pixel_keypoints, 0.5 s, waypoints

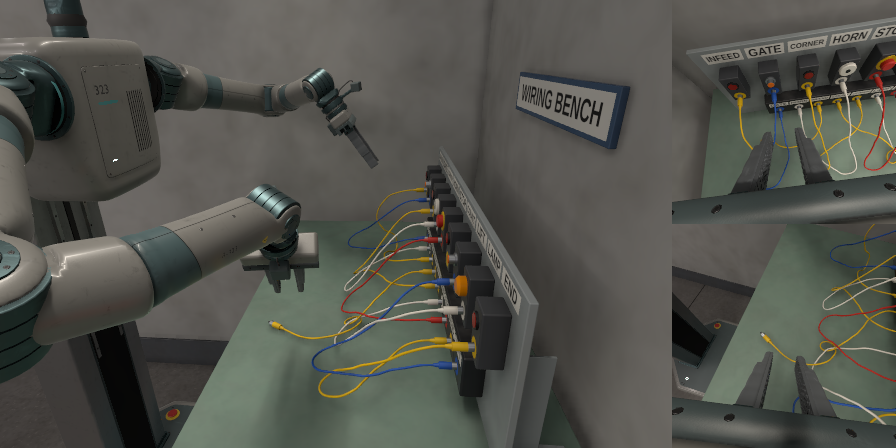R -94 121 815, 0 53 85, 100 -4 2, 35. L 106 -181 1175, 60 76 24, -11 38 -92, 34. Base. Camera 607, -3 -92 -38

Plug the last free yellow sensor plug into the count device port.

R452554601433599570457589593 L510349535533401535534395533 B500500500
